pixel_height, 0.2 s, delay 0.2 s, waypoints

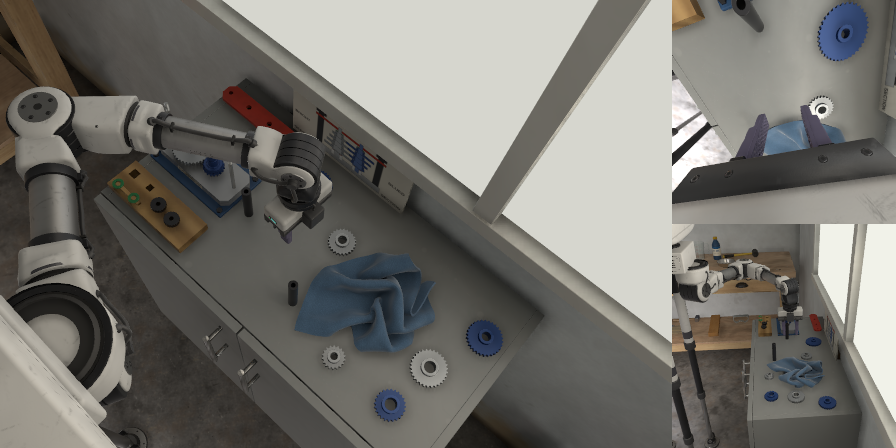R 3 971 467, 1 100 1, 70 -1 71, 46. Base. Camera 1081, 7 90 44, 100 -7 0

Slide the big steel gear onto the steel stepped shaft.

R336265100500503500500 B500500500
